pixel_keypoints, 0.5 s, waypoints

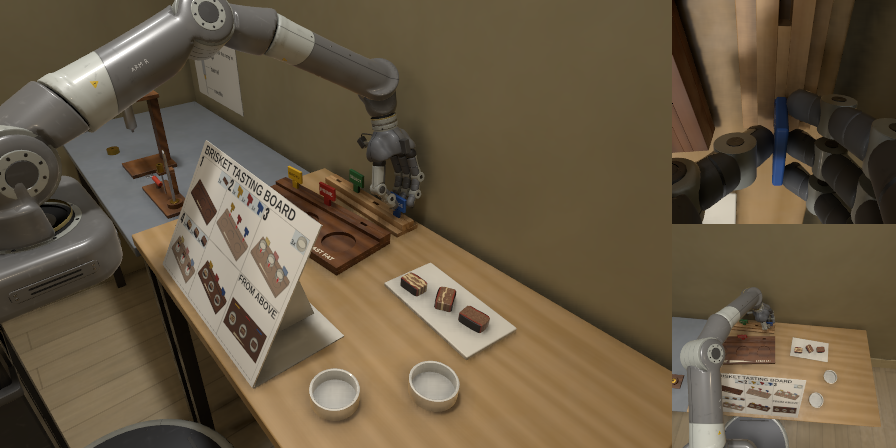R 152 -63 1143, 22 90 38, 79 -39 47, 6, tips 0 -19 176, 30 11 179, 0 10 178, -30 9 179. Base. Camera 651, -1 -84 -54

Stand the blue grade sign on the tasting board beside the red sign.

R552379491559452493563448490t500509496i500498498m500498498r500496498 B500500500
